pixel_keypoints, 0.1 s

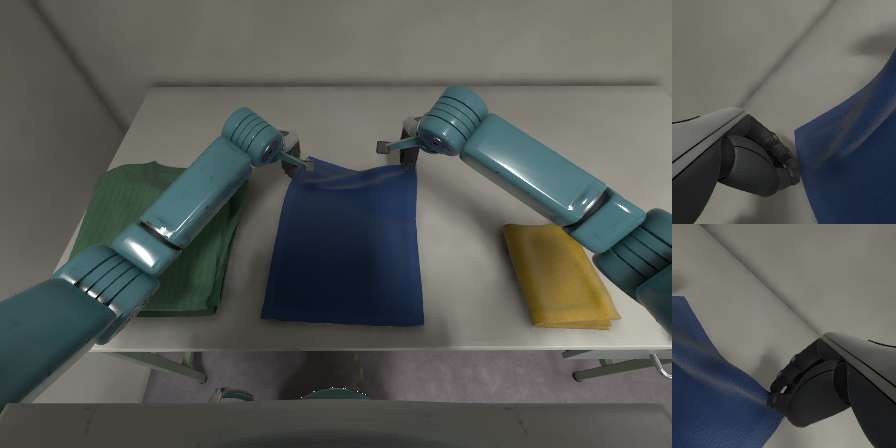R 144 -125 634, 0 51 86, 6 -86 51, 0, tips 17 41 123, 21 56 125, 3 56 124. L -98 -117 690, 0 51 86, -12 85 -51, 0, tips 15 -43 124, 21 -54 125, 5 -51 125. Base. Head 0 57. Camera 1375, 0 -54 -84

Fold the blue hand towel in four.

R583335500t502526487i499480491m501491496 L452349514457420509461407514t500507501i500496500m499493501 B500500500
